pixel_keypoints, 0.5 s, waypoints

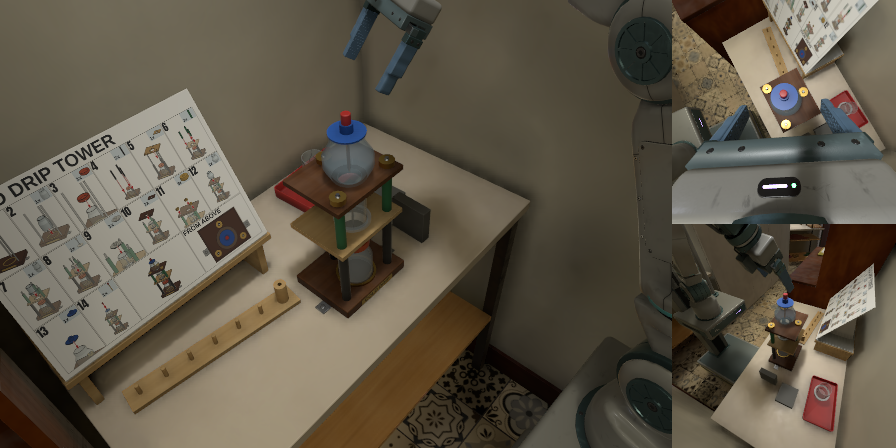R 46 -226 775, -45 76 46, -38 -63 67, 104. Camera 844, -7 -71 -70

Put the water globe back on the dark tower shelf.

done
